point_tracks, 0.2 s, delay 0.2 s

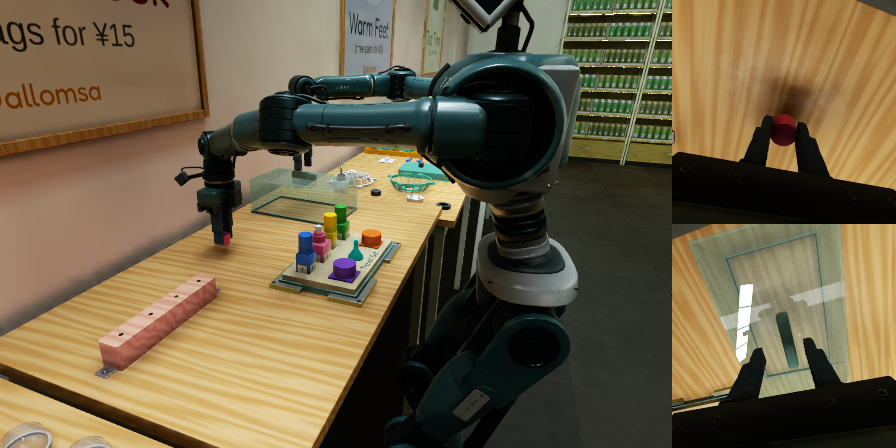R -93 -170 1232, -2 93 36, 42 -32 85, 46. L -259 27 999, -2 94 35, 30 -32 90, 27. Base. Camera 1283, 1 -93 -36
0: (301.5, 120.2, 1.188)
1: (296.2, 165.7, 1.204)
2: (307.7, 160.8, 1.260)
10: (218.6, 184.4, 0.958)
11: (227.8, 231.3, 1.020)
12: (216.7, 238.5, 0.978)
base: (0.000, 0.000, 0.000)

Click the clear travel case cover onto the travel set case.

0: (301.6, 120.3, 1.188)
1: (296.2, 165.8, 1.204)
2: (307.7, 160.9, 1.260)
10: (245.9, 166.9, 0.920)
11: (253.3, 217.2, 0.980)
12: (244.3, 223.2, 0.943)
